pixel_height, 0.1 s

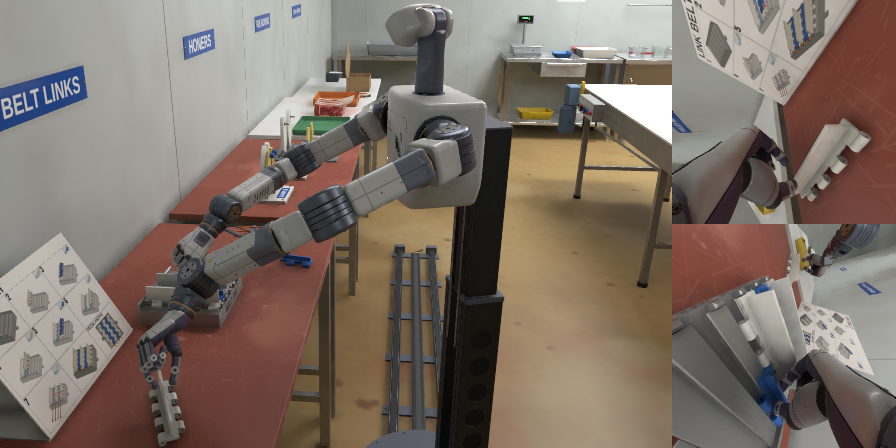R -430 781 1641, -60 80 4, -12 -5 -99, 4, tips 15 34 124, 15 62 125, 6 44 67, -10 42 60, -22 40 54. L -351 771 1124, 22 78 -58, 93 0 36, 10, tips 15 -29 124, 15 -64 126, 6 -43 74, -10 -40 66, -21 -39 60. Base. Camera 848, 0 36 93, 100 0 0

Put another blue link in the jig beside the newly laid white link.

R180274069500500500504t500496500i499504500m500500502r500499502l500500501 L162380077500500500499t500499500i500500500m500500500r500500500l500500500 B500500500
